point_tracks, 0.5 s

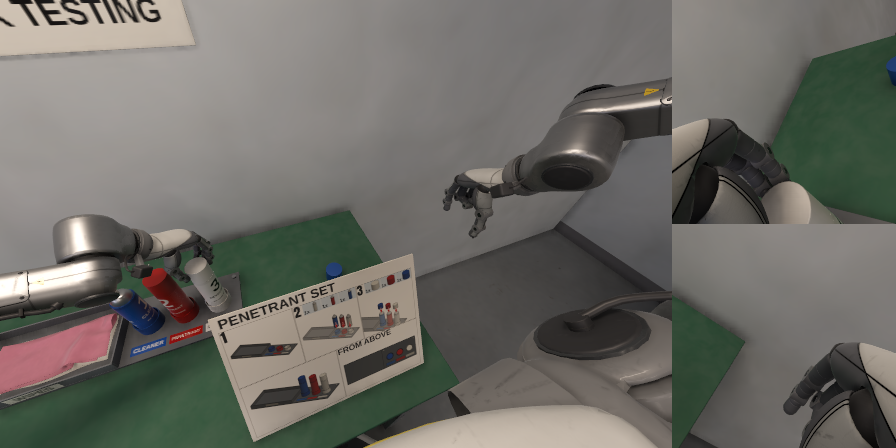R 270 -13 536, 0 72 70, -26 -67 69, 48, tips 11 7 134, 16 95 136, 7 47 80, -11 43 71. L -349 110 613, 0 72 70, -40 64 -65, 43, tips 14 -20 134, 25 -80 136, 6 -78 135, -11 -73 131. Base. Head -22 44. Camera 685, 0 -72 -70
0: (481.0, 169.3, 0.453)
1: (468.1, 227.5, 0.513)
2: (449.2, 207.1, 0.560)
3: (0.011, 0.007, 0.134)
4: (0.016, 0.095, 0.136)
5: (0.007, 0.047, 0.080)
6: (-0.011, 0.043, 0.071)
10: (173.8, 234.3, 0.529)
11: (185.8, 276.9, 0.592)
12: (205.4, 257.8, 0.633)
13: (0.014, -0.020, 0.134)
14: (0.025, -0.080, 0.136)
15: (0.006, -0.078, 0.135)
16: (-0.011, -0.073, 0.131)
base: (0.000, 0.000, 0.000)
head: (-0.383, 0.768)

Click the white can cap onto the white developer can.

0: (482.0, 169.4, 0.450)
1: (468.7, 227.7, 0.511)
2: (449.8, 207.3, 0.557)
3: (0.012, 0.007, 0.134)
10: (171.7, 231.9, 0.521)
11: (186.7, 272.8, 0.590)
12: (201.7, 258.3, 0.621)
13: (0.017, -0.054, 0.124)
14: (0.023, -0.059, 0.131)
15: (0.006, -0.067, 0.133)
